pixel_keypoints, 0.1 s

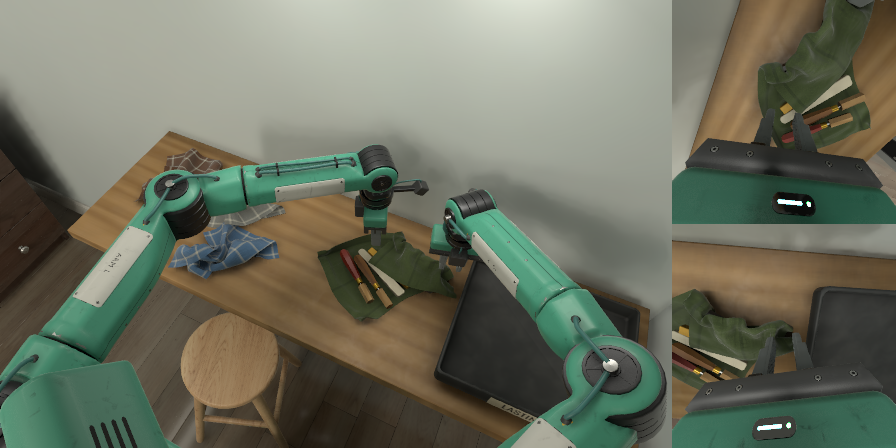R 252 88 1008, 4 53 85, 98 15 -14, 25. L 92 23 1046, 7 62 78, -11 78 -61, 27. Base. Camera 927, 0 -60 -80

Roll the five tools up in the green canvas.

R625512487604552488624557488 L538457490 B500500500
